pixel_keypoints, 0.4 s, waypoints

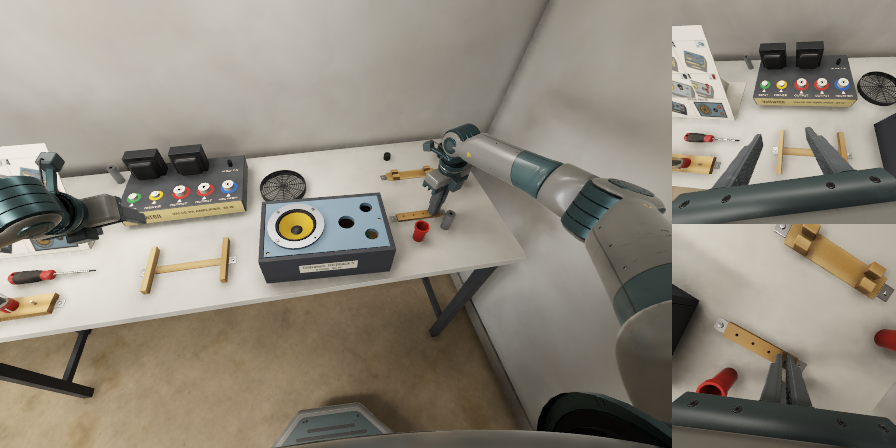R 309 -45 928, 0 62 79, 86 -40 31, 8. L -481 0 652, -20 8 98, 94 -27 21, 78. Base. Camera 724, 0 -62 -79

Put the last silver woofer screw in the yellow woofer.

R608432491595476494599473491 L250490500 B500500500
